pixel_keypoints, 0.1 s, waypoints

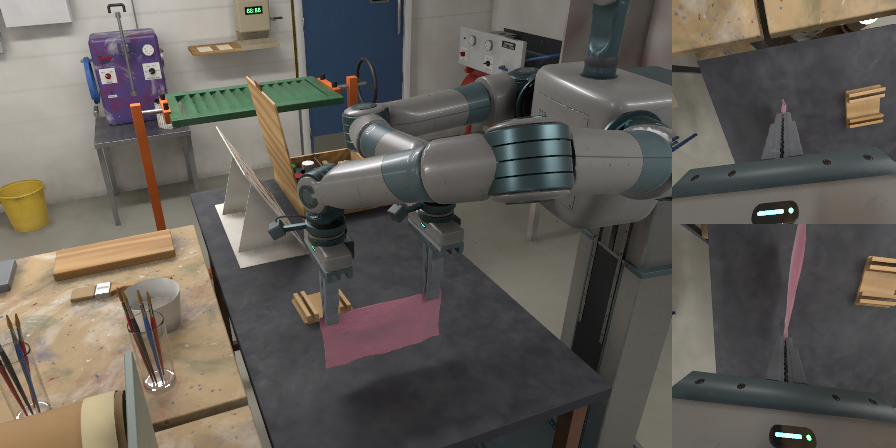R 186 132 1084, 3 88 47, -33 -43 84, 2. L -10 170 1026, 4 88 47, -33 -43 84, 2. Base. Camera 791, -4 -88 -47

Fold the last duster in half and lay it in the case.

R599480541597561542594555537 L498511543499588539502596544 B500501500
